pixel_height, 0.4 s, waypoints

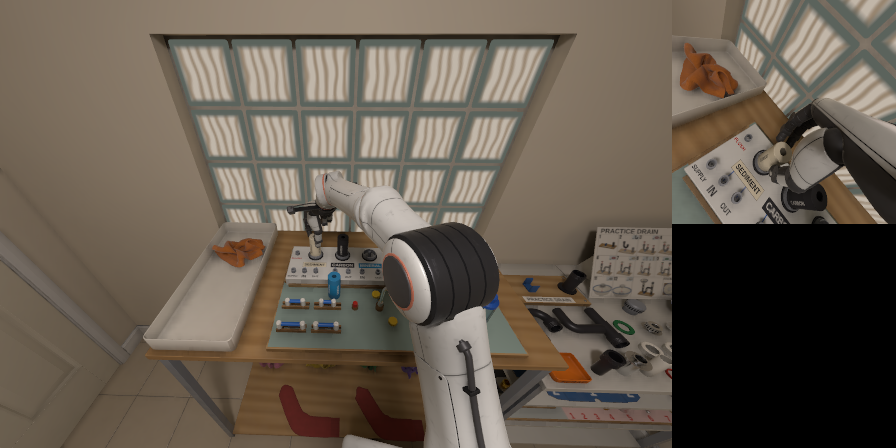R -77 554 685, 0 100 -2, -33 2 94, 45, tips 21 34 176, 34 100 178, 8 99 178, -15 60 82, -31 58 75. Base. Camera 697, 0 58 81, 100 0 0

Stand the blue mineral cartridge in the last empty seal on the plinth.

R314232170500501500502t500499500i500501500m500501500r500500509l501498509 B500500500
